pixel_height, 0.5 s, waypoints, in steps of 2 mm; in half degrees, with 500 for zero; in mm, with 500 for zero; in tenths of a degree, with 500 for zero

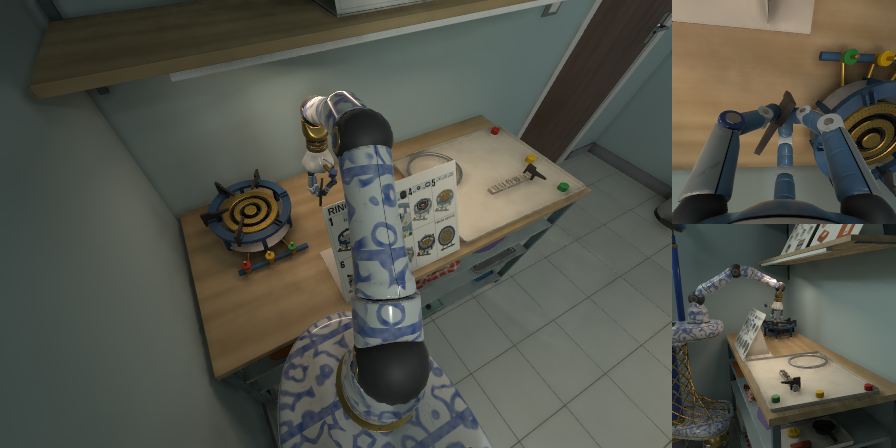R -51 645 630, 1 99 -17, -100 1 0, 3, tips 0 -13 146, 5 6 144, -6 5 145. Base. Camera 1600, 0 79 61, 100 0 0

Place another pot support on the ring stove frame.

R288200484488422515506t500519489i482487486m519487485 B500500500
